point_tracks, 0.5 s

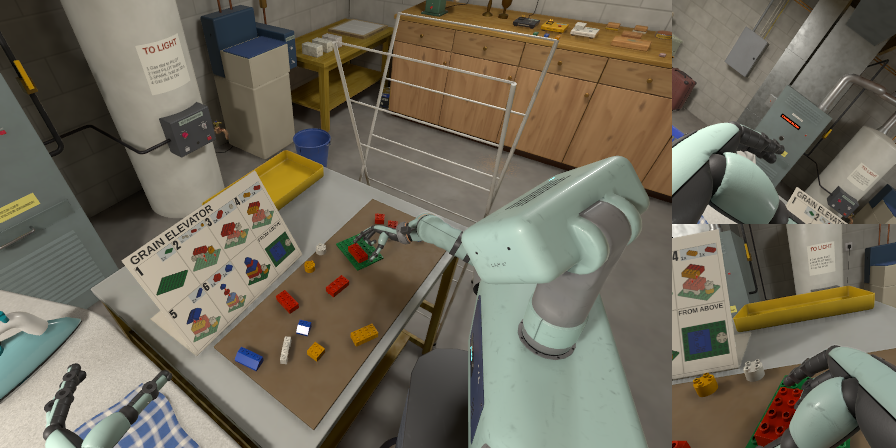R 84 74 1151, -70 71 9, -51 -58 64, 50, tips 13 -3 104, 13 82 105, 5 36 62. L -234 165 413, 7 -57 82, 100 1 -8, 81, tips 13 10 103, 18 -89 104, 3 -89 105. Base. Camera 893, -1 -74 -68
0: (391.5, 219.3, 1.140)
1: (369.5, 255.2, 1.128)
2: (356.6, 240.7, 1.173)
3: (0.013, -0.003, 0.104)
4: (0.013, 0.082, 0.105)
5: (0.005, 0.036, 0.062)
10: (37.8, 508.3, 0.315)
11: (161.6, 378.7, 0.409)
12: (72.3, 374.4, 0.417)
13: (0.013, 0.010, 0.103)
14: (0.018, -0.089, 0.104)
15: (0.003, -0.089, 0.105)
base: (0.000, 0.000, 0.000)

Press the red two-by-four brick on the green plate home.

0: (395.4, 227.7, 1.137)
1: (373.4, 263.8, 1.125)
2: (360.3, 249.0, 1.170)
3: (0.014, -0.004, 0.104)
5: (0.005, 0.037, 0.061)
10: (37.6, 509.2, 0.315)
11: (161.5, 379.4, 0.409)
12: (72.2, 375.1, 0.417)
